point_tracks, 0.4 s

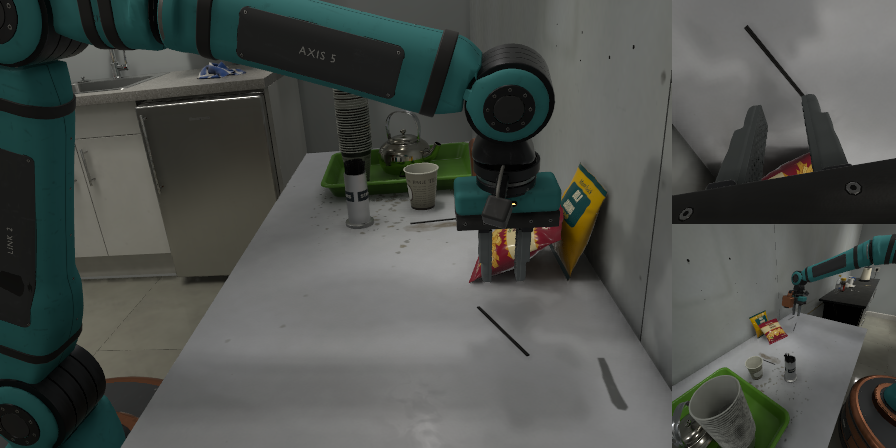R 205 56 679, 13 85 52, -98 5 17, 28. Camera 431, -11 -92 -38
0: (504.6, 181.9, 0.617)
1: (522.5, 267.5, 0.675)
2: (481.8, 268.9, 0.684)

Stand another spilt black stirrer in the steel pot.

0: (547.0, 218.5, 0.565)
1: (547.0, 294.5, 0.644)
2: (507.8, 301.9, 0.639)
